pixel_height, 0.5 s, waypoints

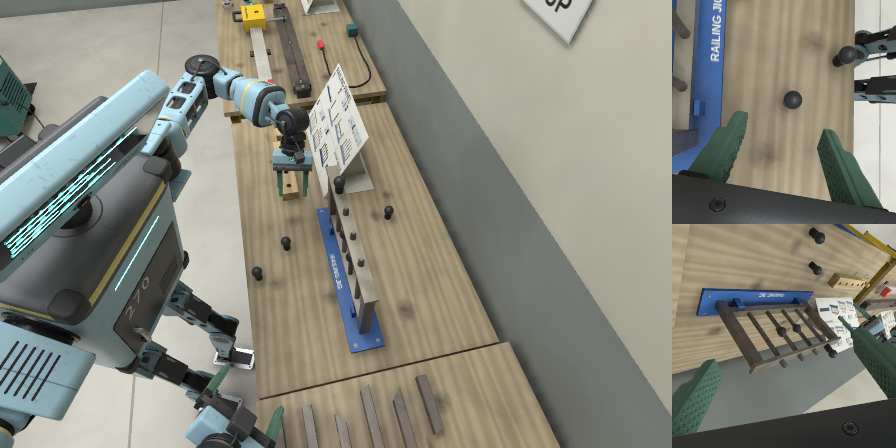R -146 707 131, 13 65 75, -77 -42 49, 110. L -125 866 718, -5 88 -46, -100 -8 -4, 60. Base. Camera 1088, 0 82 57, 100 0 0

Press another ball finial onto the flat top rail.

R250393381 L283232092554482498500 B500500500
